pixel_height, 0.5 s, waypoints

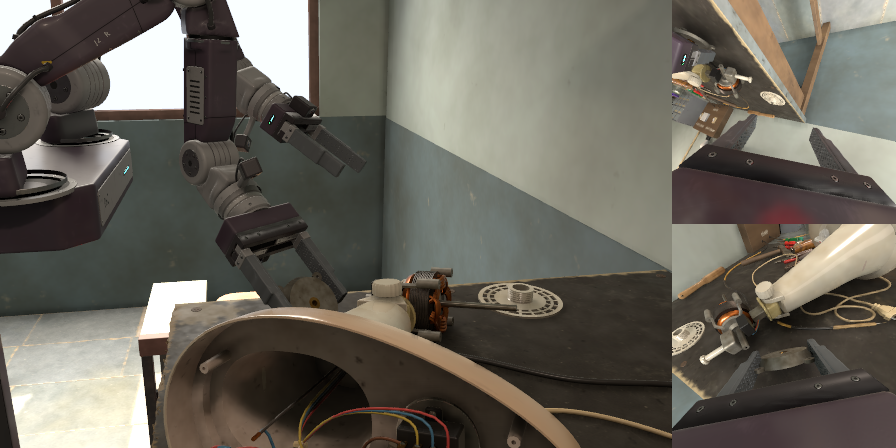R -30 334 733, 58 58 -57, -70 0 -71, 79. L 18 213 1003, 77 51 -39, 38 14 92, 90. Camera 374, 0 30 95, 100 0 0

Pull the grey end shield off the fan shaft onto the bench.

R304311021500500500517 L346164160
